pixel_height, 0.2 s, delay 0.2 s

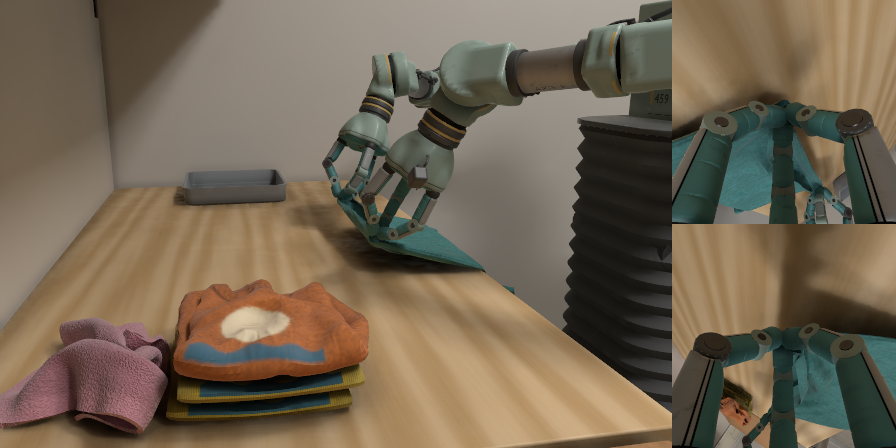R 12 220 1103, -37 87 -33, 92 31 -22, 1, tips 0 -9 143, 6 3 142, -8 4 143. L 61 221 849, -47 87 17, -84 -38 -38, 0, tips 0 9 144, 5 -3 141, -6 -4 143. Base. Camera 289, 0 24 97, 100 0 0

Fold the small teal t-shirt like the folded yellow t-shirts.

R339192070500500501514t500519488i477487481m524487481 L376228069500500501516t500480487i479512483m522514481 B500500500
